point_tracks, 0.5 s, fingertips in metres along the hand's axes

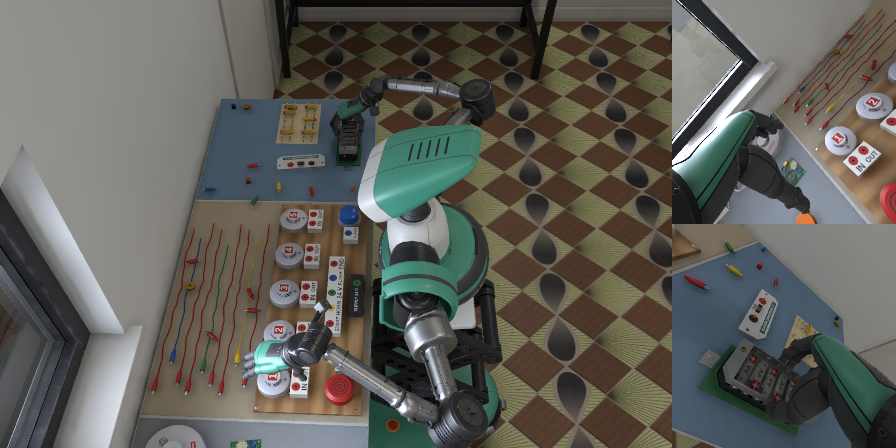R 42 -305 2206, 2 64 77, -100 -3 6, 54, tips 14 11 124, 24 80 126, 7 80 125, -10 43 56, -22 42 51. L -129 322 1457, 3 64 77, 95 22 -22, 96, tips 15 12 123, 21 -106 124, 4 -106 125, -13 -107 122, -28 -104 102. Base. Camera 1563, -4 -64 -77
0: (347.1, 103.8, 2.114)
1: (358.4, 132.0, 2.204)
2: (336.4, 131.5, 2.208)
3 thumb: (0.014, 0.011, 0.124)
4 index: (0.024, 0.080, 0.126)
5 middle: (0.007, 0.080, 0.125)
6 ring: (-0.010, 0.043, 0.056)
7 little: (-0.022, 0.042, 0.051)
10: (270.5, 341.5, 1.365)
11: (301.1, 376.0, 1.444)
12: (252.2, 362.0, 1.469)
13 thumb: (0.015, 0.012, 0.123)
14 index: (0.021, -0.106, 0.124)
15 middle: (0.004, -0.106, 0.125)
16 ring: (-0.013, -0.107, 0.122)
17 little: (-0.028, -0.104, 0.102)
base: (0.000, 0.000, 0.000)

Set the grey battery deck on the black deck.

0: (347.2, 106.8, 2.123)
1: (356.2, 134.7, 2.214)
2: (338.8, 134.2, 2.217)
3 thumb: (0.017, 0.035, 0.120)
4 index: (0.022, 0.069, 0.124)
5 middle: (0.006, 0.068, 0.122)
6 ring: (-0.011, 0.042, 0.056)
